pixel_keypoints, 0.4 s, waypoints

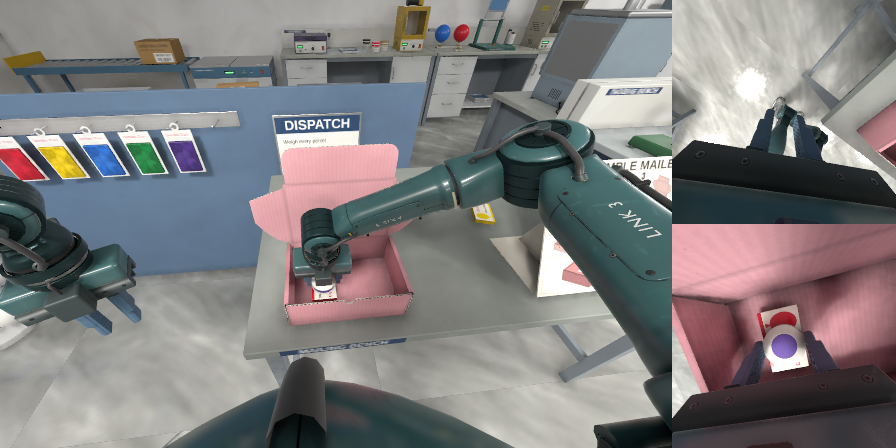R -29 127 578, -2 55 83, 100 -7 7, 55. L -331 145 382, 0 75 66, 86 -34 39, 28. Base. Head -6 42. Camera 1316, 0 -74 -67

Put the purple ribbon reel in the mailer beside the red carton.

R485546500467582500506578501 L228567500 B500500500
